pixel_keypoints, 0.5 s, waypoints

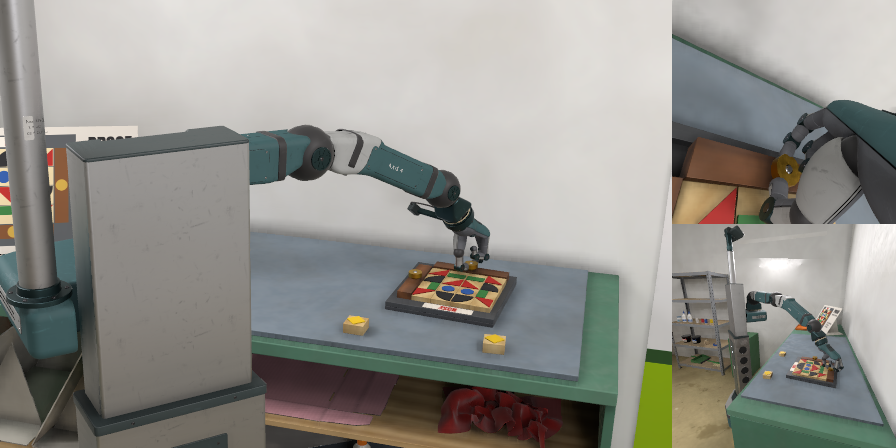R 291 99 2082, 1 95 31, 76 -21 61, 10, tips 16 29 106, 22 63 107, 7 44 68. Base. Camera 821, 2 -94 -33

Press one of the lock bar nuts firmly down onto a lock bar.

R641492493629568503637566498t504517492i499483490m500500496 B500500501
